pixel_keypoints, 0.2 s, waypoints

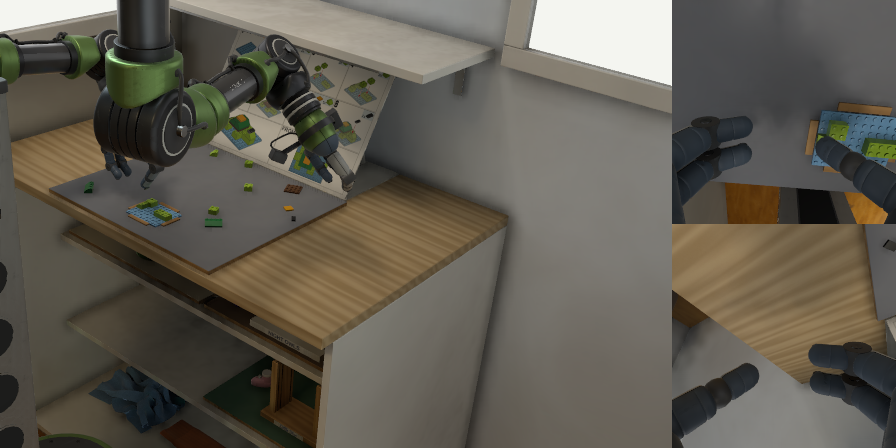R 10 -68 1519, 37 70 61, -44 -45 78, 35, tips 0 -27 129, 12 26 130, -12 26 130. L -379 -82 1679, -9 88 47, 78 36 -51, 47, tips 0 32 134, 12 -31 136, -12 -31 135. Base. Camera 779, 8 -88 -46

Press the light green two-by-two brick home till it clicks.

R478359500513450499497428501t500500500i500500500m500500500 L298353503315454498283429507t500513511i500487510m500486511 B500500500
